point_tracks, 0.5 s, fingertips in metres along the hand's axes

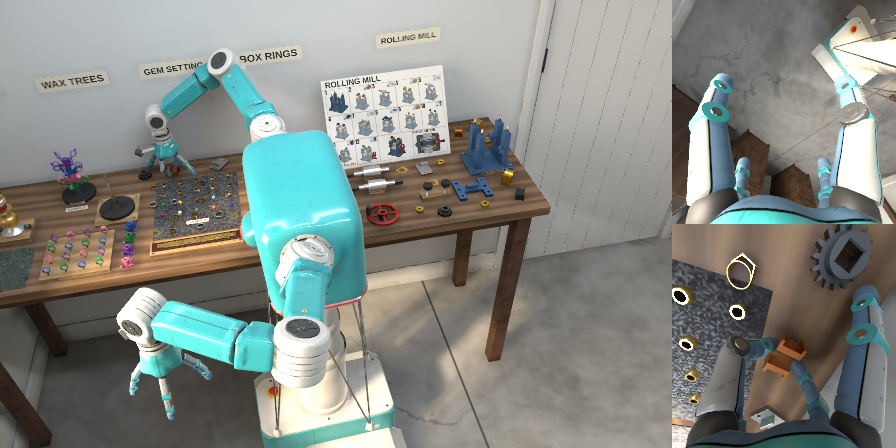R -566 -184 2085, 6 75 66, 31 -64 70, 23, tips 0 -18 122, 87 0 116, 0 18 122, -87 0 116. L -330 316 1206, 4 74 67, -21 -64 73, 126, tips 0 73 123, 73 0 123, 0 -73 123, -73 0 123. Base. Camera 1252, -5 -74 -67
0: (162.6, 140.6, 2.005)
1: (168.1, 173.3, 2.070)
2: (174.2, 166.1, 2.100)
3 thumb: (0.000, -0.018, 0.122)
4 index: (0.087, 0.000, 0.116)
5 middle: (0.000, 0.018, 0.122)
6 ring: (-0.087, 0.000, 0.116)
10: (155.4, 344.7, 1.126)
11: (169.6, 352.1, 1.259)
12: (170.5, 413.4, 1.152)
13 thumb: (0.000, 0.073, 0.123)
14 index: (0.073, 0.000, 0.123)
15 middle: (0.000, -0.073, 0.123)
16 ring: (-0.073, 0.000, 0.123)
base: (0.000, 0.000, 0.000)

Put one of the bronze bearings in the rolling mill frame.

0: (148.2, 126.0, 1.909)
1: (155.5, 159.5, 1.979)
2: (159.8, 154.7, 1.998)
3 thumb: (0.000, -0.002, 0.115)
4 index: (0.079, 0.000, 0.121)
5 middle: (0.000, -0.006, 0.110)
6 ring: (-0.079, 0.000, 0.121)
10: (155.6, 344.8, 1.126)
11: (169.7, 352.2, 1.259)
12: (170.7, 413.5, 1.152)
